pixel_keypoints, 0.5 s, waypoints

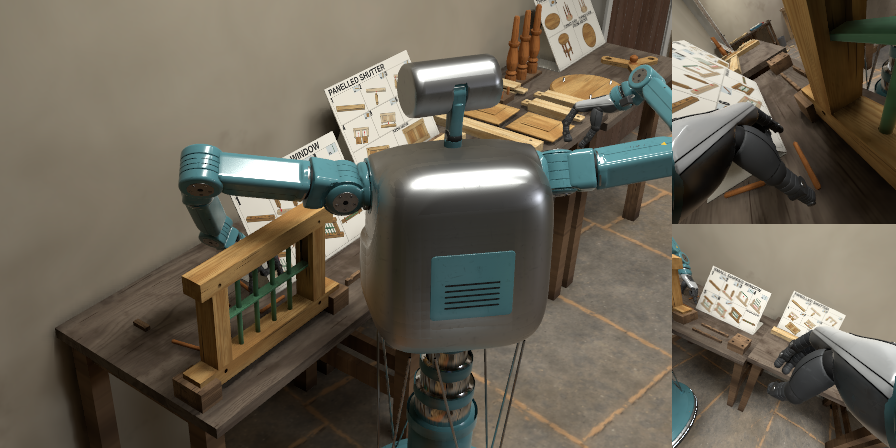R 609 -214 2338, -31 89 33, -73 -44 52, 23, tips 15 28 125, 24 66 125, 6 66 125. L -168 152 2298, 19 91 36, -64 40 -66, 67, tips 15 11 123, 16 -100 126, 6 -44 74. Base. Camera 1387, 0 -85 -52

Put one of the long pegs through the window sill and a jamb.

R756307500t500500500i500500500m500500500 L422524500419602499445577501t500501500i500496498m500500499 B500500500
